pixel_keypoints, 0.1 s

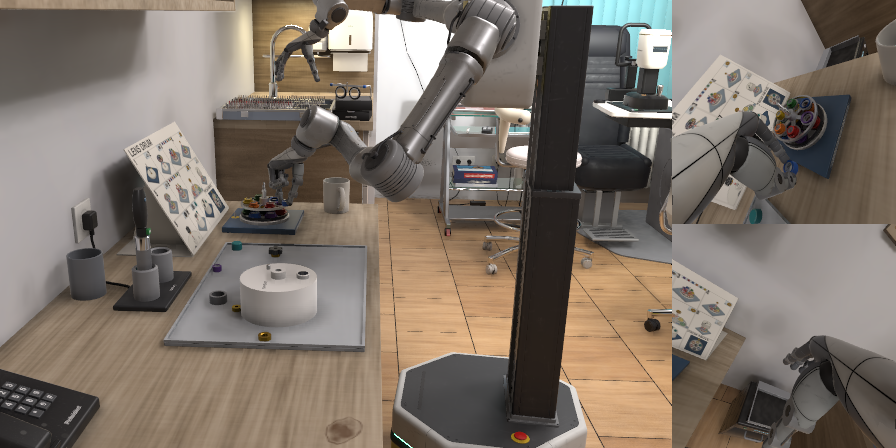R -119 -456 2110, -1 95 30, -96 -9 25, 104, tips 9 -10 133, 25 112 135, 7 113 135, -11 113 131. L -133 -66 1782, -8 98 18, 77 18 -62, 6, tips 16 -35 134, 17 -67 135, 7 -49 68, -11 -46 60. Base. Camera 574, 1 -95 -30

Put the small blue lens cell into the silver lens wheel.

R461221500 L452385528451452530446450527t501488496i502511496m500500500r500500500
